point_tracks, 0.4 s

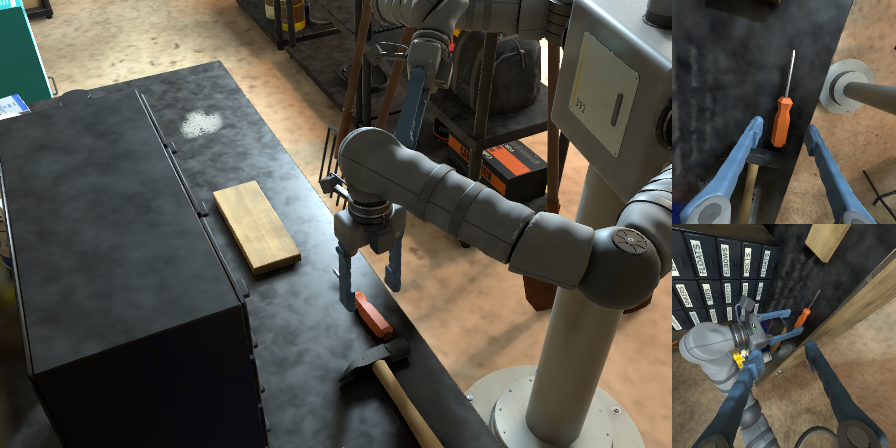R 110 -126 1110, -25 94 -22, 15 26 95, 66. L 54 103 1086, 3 76 65, 87 -34 35, 66. Camera 1804, -3 -76 -64
0: (420.7, 77.3, 1.136)
1: (402.1, 134.3, 1.069)
2: (405.2, 153.9, 1.151)
10: (369.4, 230.9, 1.009)
11: (392.5, 278.6, 1.101)
12: (345.8, 298.8, 1.071)

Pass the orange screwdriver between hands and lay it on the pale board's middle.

0: (420.6, 77.7, 1.136)
1: (401.9, 134.5, 1.069)
2: (405.0, 154.3, 1.150)
10: (368.5, 232.7, 1.010)
11: (391.3, 280.2, 1.103)
12: (344.8, 300.5, 1.072)
